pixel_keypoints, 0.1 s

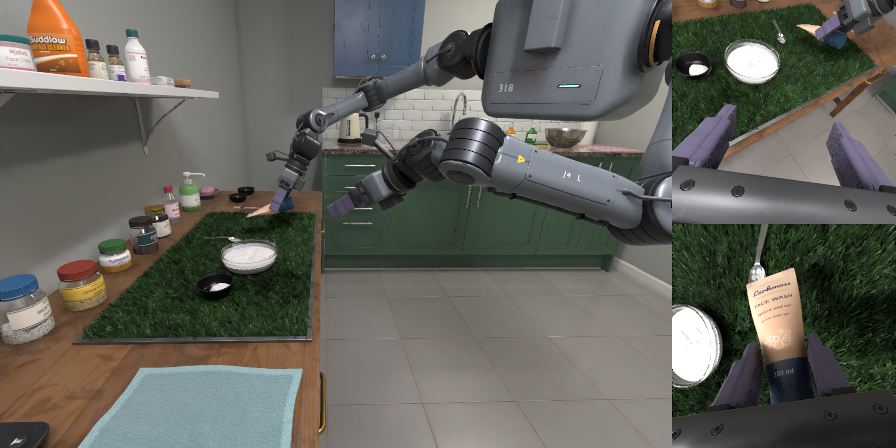R -186 -54 1018, -45 89 9, 1 -10 99, 46. L 29 -43 692, -62 34 70, 63 -32 71, 94. Base. Camera 1176, 2 -94 -35

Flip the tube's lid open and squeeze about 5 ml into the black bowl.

R458419459441475453443475447 L552435502526460502494482502 B500500500
